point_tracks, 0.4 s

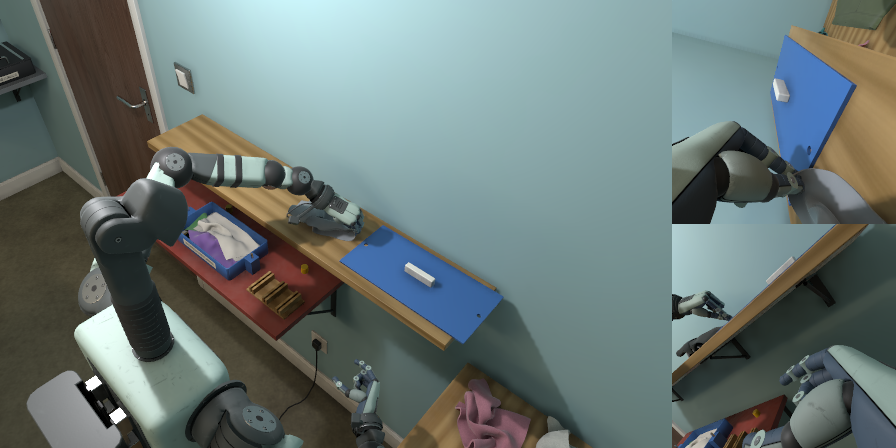R 27 338 1226, -67 -50 55, 74 -45 49, 37, tips 12 5 105, 13 73 106, 5 37 62, -9 34 56. L 52 15 1374, 40 48 78, -79 -25 56, 0, tips 11 -36 105, 14 -43 105, 5 -38 53, -8 -36 47. Base. Camera 2116, 1 -73 -69
0: (384.8, 407.1, 1.160)
1: (337.8, 378.2, 1.212)
2: (356.0, 363.6, 1.240)
3: (0.012, 0.005, 0.105)
4: (0.013, 0.073, 0.106)
5: (0.005, 0.037, 0.062)
6: (-0.009, 0.034, 0.056)
10: (336.7, 205.2, 1.281)
11: (352.2, 227.9, 1.380)
12: (358.6, 229.9, 1.369)
13: (0.011, -0.036, 0.105)
14: (0.014, -0.043, 0.105)
15: (0.005, -0.038, 0.053)
16: (-0.008, -0.036, 0.047)
base: (0.000, 0.000, 0.000)

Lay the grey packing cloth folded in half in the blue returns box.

0: (384.9, 407.1, 1.160)
1: (337.8, 378.3, 1.212)
2: (356.1, 363.6, 1.240)
4: (0.013, 0.072, 0.106)
6: (-0.008, 0.034, 0.056)
10: (336.4, 202.2, 1.274)
11: (352.1, 225.2, 1.373)
12: (358.5, 227.2, 1.362)
13: (0.014, -0.054, 0.098)
14: (0.018, -0.025, 0.097)
